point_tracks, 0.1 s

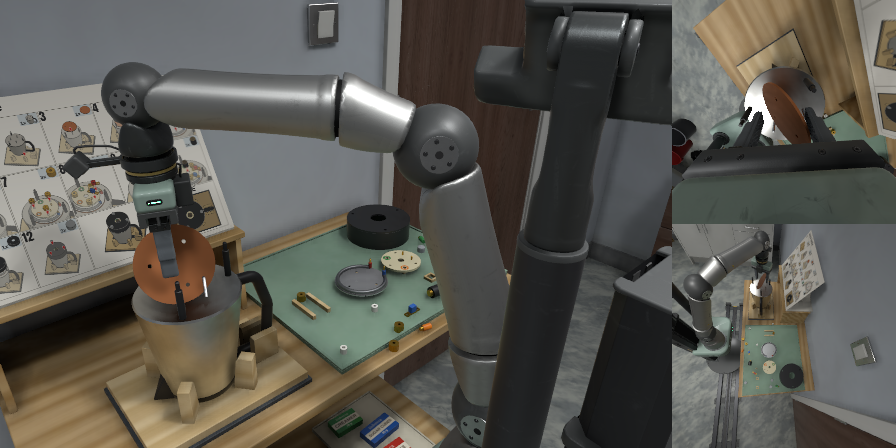R -233 44 728, 3 89 46, -29 -44 85, 60. Base. Camera 620, 0 -89 -45
0: (151.8, 174.7, 0.673)
1: (168.7, 269.2, 0.694)
2: (167.9, 241.2, 0.762)
base: (0.000, 0.000, 0.000)

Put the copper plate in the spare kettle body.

0: (151.1, 173.1, 0.673)
1: (170.1, 267.3, 0.694)
2: (167.2, 240.0, 0.762)
base: (0.000, 0.000, -0.001)
